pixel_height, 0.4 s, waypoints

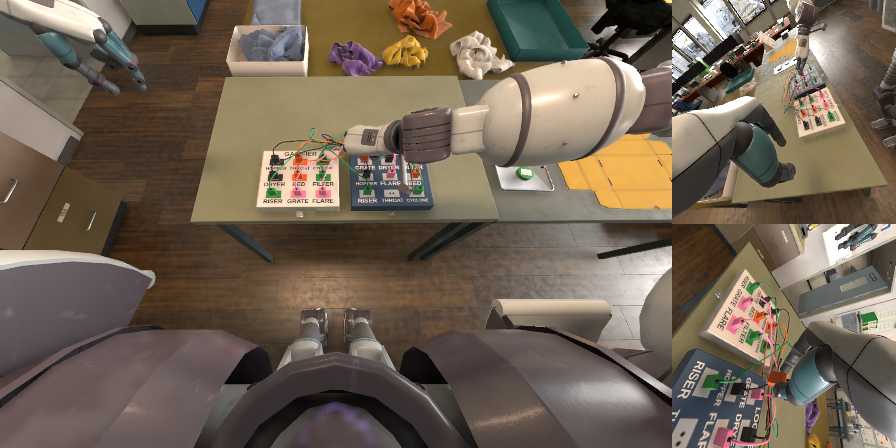R 81 514 421, 16 85 51, -95 0 30, 8, tips 23 38 153, 23 78 155, 9 56 79. L -462 343 461, -1 100 0, -96 -1 -27, 19, tips 21 -31 153, 22 -86 155, 9 -55 93. Base. Head 0 69. Camera 696, 0 93 36, 100 0 0

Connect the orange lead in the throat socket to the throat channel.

R395164174518484496492t502508498i501493498m500500500 L123083352500500500501t500501501i500500500m500500500 B500500500
